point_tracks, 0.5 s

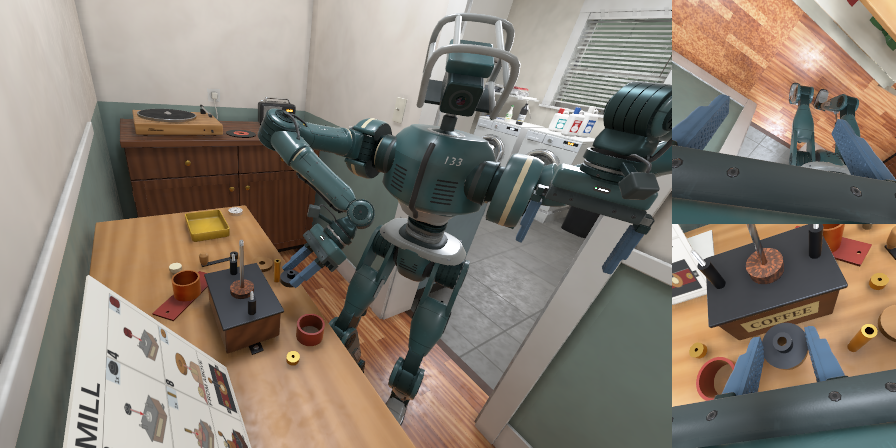R -100 115 694, -75 66 -1, -44 -49 76, 44. L 360 38 481, -13 87 47, -82 -36 45, 110. Base. Camera 529, 13 -87 -47
0: (331.0, 238.8, 0.695)
1: (296.1, 282.1, 0.670)
2: (286.9, 265.0, 0.718)
10: (604.3, 175.6, 0.424)
11: (518.1, 231.8, 0.510)
12: (613.1, 264.8, 0.451)
base: (0.000, 0.000, 0.000)

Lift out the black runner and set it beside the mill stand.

0: (328.7, 263.5, 0.731)
1: (294.6, 304.0, 0.709)
2: (287.4, 289.0, 0.750)
10: (604.3, 175.7, 0.424)
11: (518.1, 231.8, 0.510)
12: (613.1, 264.9, 0.452)
